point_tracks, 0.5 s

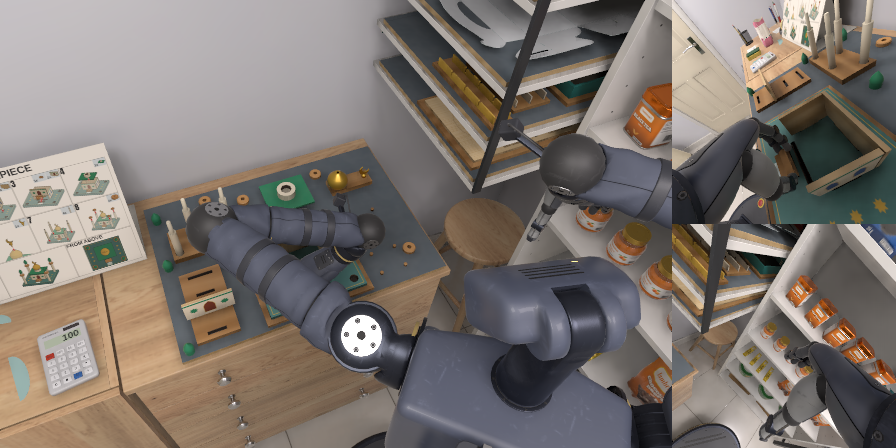R 354 -12 820, -2 61 79, 79 -48 39, 96, tips 15 -12 123, 21 106 124, 4 106 125, -13 107 122, -28 104 102. L -53 124 1195, -8 46 88, 92 -30 24, 36, tips 15 -22 124, 24 -69 125, 5 -75 125, -10 -43 56, -22 -41 51. Base. Camera 1077, 2 -61 -79
0: (586.4, 162.7, 0.725)
1: (532.7, 233.1, 0.798)
2: (577.6, 198.8, 0.843)
3: (0.015, -0.012, 0.123)
4: (0.021, 0.106, 0.124)
5: (0.004, 0.106, 0.125)
6: (-0.013, 0.107, 0.122)
7: (-0.028, 0.104, 0.102)
10: (314.4, 255.1, 1.089)
11: (323.4, 272.3, 1.201)
12: (301.0, 280.0, 1.188)
13: (0.015, -0.022, 0.124)
14: (0.024, -0.069, 0.125)
15: (0.005, -0.075, 0.125)
16: (-0.010, -0.043, 0.056)
17: (-0.022, -0.041, 0.051)
base: (0.000, 0.000, 0.000)

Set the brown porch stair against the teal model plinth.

0: (586.3, 162.7, 0.725)
1: (532.7, 233.1, 0.798)
2: (577.6, 198.8, 0.843)
10: (314.5, 255.6, 1.091)
11: (320.4, 273.8, 1.201)
12: (304.1, 279.4, 1.192)
13: (0.016, -0.031, 0.123)
15: (0.006, -0.067, 0.123)
17: (-0.021, -0.041, 0.051)
